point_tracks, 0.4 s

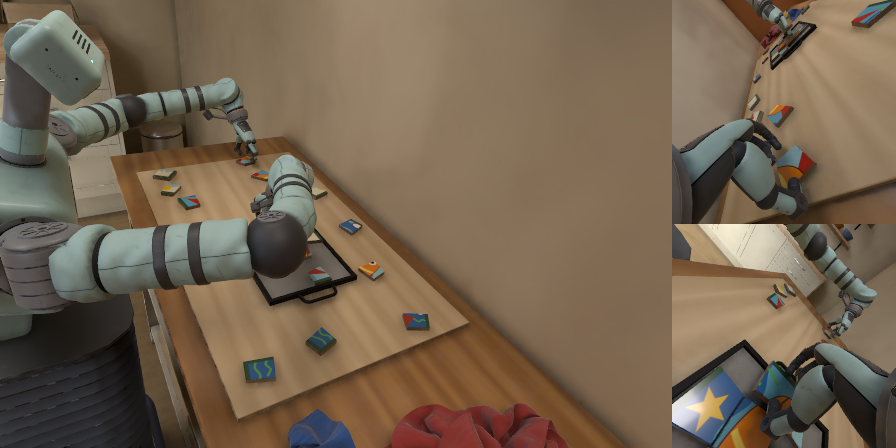R -167 8 1034, -9 84 54, -52 -51 69, 24, tips 14 14 91, 13 64 91, 5 38 53. L -279 -202 1375, -10 84 54, -75 -42 51, 28, tips 13 -11 90, 13 -68 92, 6 -37 63. Base. Camera 627, 10 -84 -54
0: (264.1, 181.0, 0.969)
1: (267.6, 231.4, 1.019)
2: (259.9, 221.7, 1.049)
3: (0.014, 0.014, 0.091)
4: (0.013, 0.064, 0.091)
5: (0.005, 0.038, 0.053)
10: (244.7, 120.9, 1.310)
11: (240.2, 155.4, 1.387)
12: (250.2, 160.7, 1.362)
13: (0.013, -0.011, 0.090)
14: (0.013, -0.068, 0.092)
15: (0.006, -0.037, 0.063)
base: (0.000, 0.000, 0.000)

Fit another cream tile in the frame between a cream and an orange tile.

0: (264.5, 184.3, 0.974)
1: (266.3, 232.6, 1.029)
2: (261.1, 226.4, 1.049)
3: (0.014, 0.020, 0.090)
4: (0.014, 0.057, 0.089)
5: (0.005, 0.038, 0.052)
10: (244.7, 120.9, 1.310)
11: (240.1, 155.3, 1.387)
12: (250.2, 160.7, 1.362)
15: (0.006, -0.037, 0.062)
